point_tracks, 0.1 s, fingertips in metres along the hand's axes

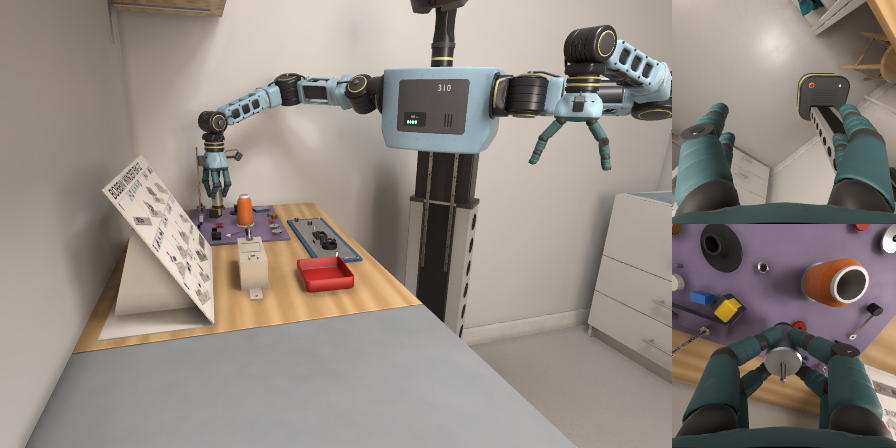R -378 -97 1317, -2 96 29, 63 24 -74, 4, tips 21 -9 127, 19 11 129, -19 12 129, -19 -13 130. L 486 -133 863, -2 96 29, -86 -16 48, 112, tips 19 66 131, 19 -66 131, -19 -66 131, -19 66 131. Base. Camera 406, 2 -96 -29
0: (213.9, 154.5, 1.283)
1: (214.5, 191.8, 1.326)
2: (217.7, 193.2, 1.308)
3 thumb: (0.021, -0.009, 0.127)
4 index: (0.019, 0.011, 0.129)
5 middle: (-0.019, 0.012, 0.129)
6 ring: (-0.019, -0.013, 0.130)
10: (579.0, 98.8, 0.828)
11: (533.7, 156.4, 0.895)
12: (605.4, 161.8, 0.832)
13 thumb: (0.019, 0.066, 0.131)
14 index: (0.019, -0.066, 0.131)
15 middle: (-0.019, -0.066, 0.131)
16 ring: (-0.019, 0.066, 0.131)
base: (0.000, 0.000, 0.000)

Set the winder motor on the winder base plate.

0: (227.6, 152.3, 1.228)
1: (227.7, 191.4, 1.269)
2: (231.6, 192.4, 1.256)
3 thumb: (0.018, 0.010, 0.116)
4 index: (0.019, -0.024, 0.103)
5 middle: (-0.019, -0.024, 0.103)
6 ring: (-0.019, 0.024, 0.103)
10: (579.4, 99.0, 0.828)
11: (534.0, 156.5, 0.894)
12: (605.7, 162.0, 0.831)
